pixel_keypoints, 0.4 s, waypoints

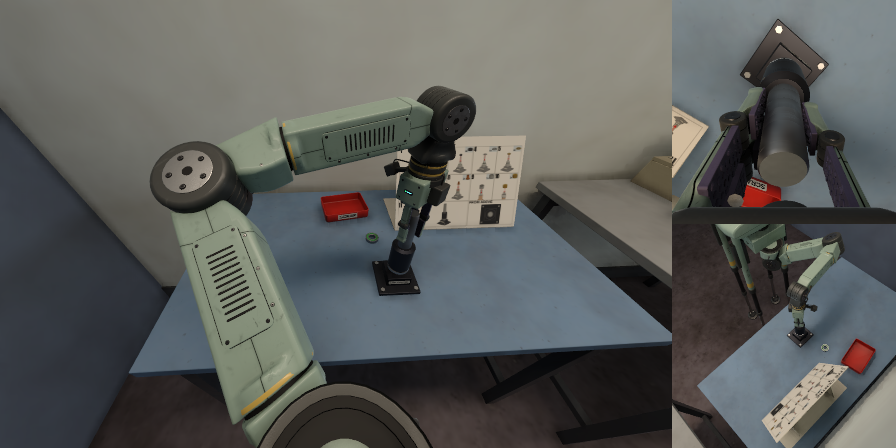R 164 14 509, 0 75 66, -75 43 -49, 30. Base. Camera 1329, 0 -75 -66

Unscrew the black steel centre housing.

R584441501568496520574523480 B500501500
